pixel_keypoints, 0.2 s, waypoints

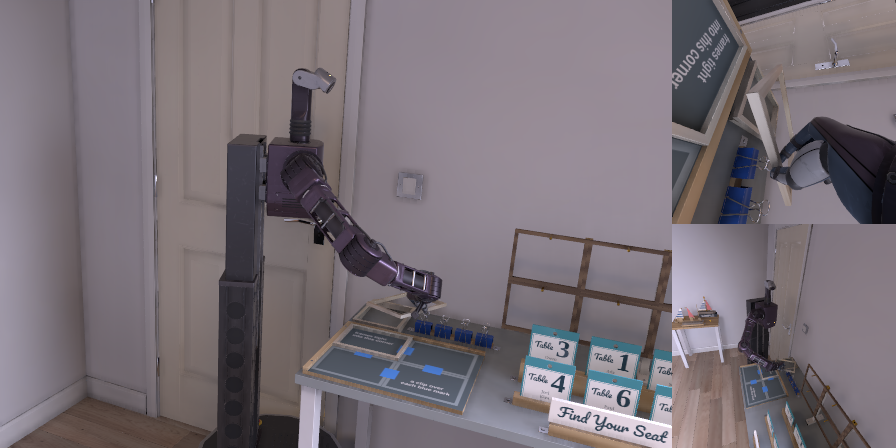R 266 261 1912, 40 64 66, -58 -38 72, 0, tips 12 30 105, 14 49 106, 5 38 53, -9 35 47, -18 35 43. Base. Camera 838, 6 -96 -26

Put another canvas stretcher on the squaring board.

R572602475592641467591638465t502512496i502489496m500499501r500500500l501499501 B500500500
